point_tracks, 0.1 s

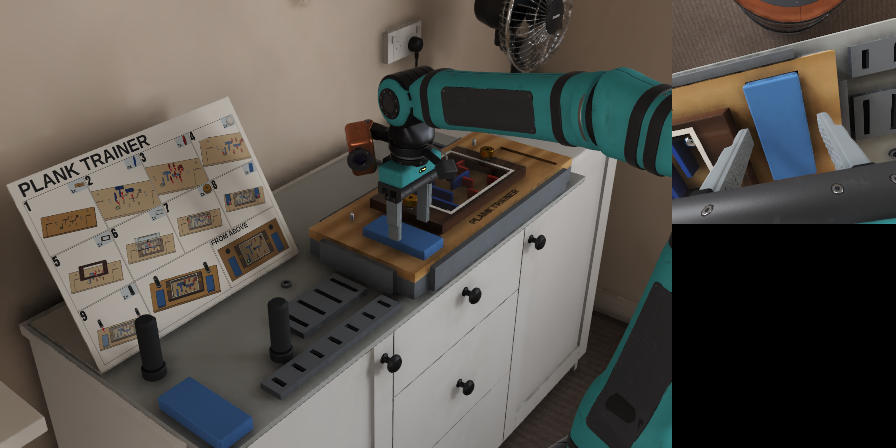R 122 -2 1360, 3 86 50, -65 40 -65, 68. Camera 792, -3 -86 -50
0: (409.4, 157.0, 1.300)
1: (423.6, 211.9, 1.389)
2: (392.2, 232.8, 1.332)

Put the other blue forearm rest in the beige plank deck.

0: (393.8, 148.6, 1.255)
1: (409.5, 205.9, 1.343)
2: (376.5, 227.3, 1.286)
